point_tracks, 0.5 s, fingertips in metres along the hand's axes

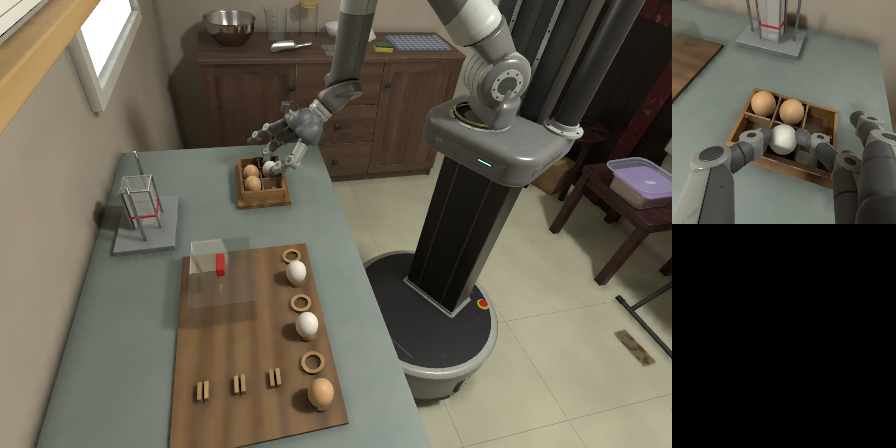R -173 -166 1055, -70 69 20, -46 -64 61, 28, tips 0 -27 176, 30 95 176, 0 24 178, -30 94 176. Base. Camera 676, 7 -74 -67
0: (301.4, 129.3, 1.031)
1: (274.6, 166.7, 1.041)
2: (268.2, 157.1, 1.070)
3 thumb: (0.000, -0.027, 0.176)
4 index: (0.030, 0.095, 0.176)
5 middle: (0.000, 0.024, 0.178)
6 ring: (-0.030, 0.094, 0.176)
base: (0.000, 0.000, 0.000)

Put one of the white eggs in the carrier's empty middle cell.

0: (301.3, 131.8, 1.036)
1: (275.0, 169.6, 1.044)
2: (267.9, 158.7, 1.077)
3 thumb: (0.000, -0.031, 0.176)
4 index: (0.030, 0.094, 0.176)
5 middle: (0.000, 0.028, 0.178)
base: (0.000, 0.000, -0.001)
